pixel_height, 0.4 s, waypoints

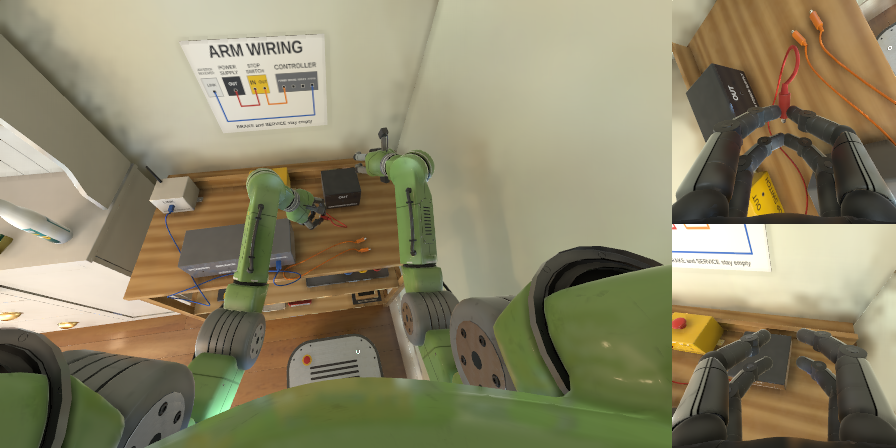R 99 498 565, -28 55 78, 95 3 32, 28, tips 18 -22 147, 18 22 147, -18 22 147, -18 -22 147. L -62 603 414, 38 87 30, -32 43 -84, 4, tips 18 10 145, 18 -11 146, -18 -3 145, -18 5 145. Base. Camera 734, 0 85 53, 100 0 0

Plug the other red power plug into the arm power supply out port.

R350178244515490505499t500500500i500500500m500500500r500499500 L324203163542530478496t500467478i500546462m500544459r500457463 B500500500
